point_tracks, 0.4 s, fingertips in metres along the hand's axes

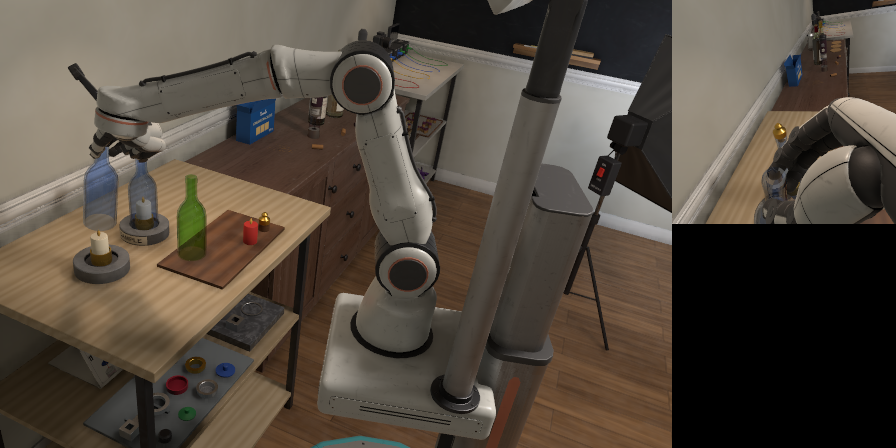R -495 -163 1260, -69 40 60, 44 -42 79, 19, tips 22 44 176, 34 86 178, 9 84 178, -14 61 79, -31 60 72. Base. Camera 864, 11 -86 -49
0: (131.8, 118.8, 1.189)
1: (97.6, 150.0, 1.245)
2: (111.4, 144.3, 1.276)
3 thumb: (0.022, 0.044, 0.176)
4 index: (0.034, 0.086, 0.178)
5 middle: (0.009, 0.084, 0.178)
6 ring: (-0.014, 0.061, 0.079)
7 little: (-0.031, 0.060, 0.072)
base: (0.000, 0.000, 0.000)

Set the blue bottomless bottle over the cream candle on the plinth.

0: (132.2, 128.4, 1.197)
1: (100.5, 157.1, 1.260)
2: (109.0, 153.4, 1.279)
3 thumb: (0.024, 0.065, 0.169)
4 index: (0.031, 0.075, 0.174)
5 middle: (0.008, 0.073, 0.174)
6 ring: (-0.014, 0.060, 0.080)
7 little: (-0.031, 0.059, 0.072)
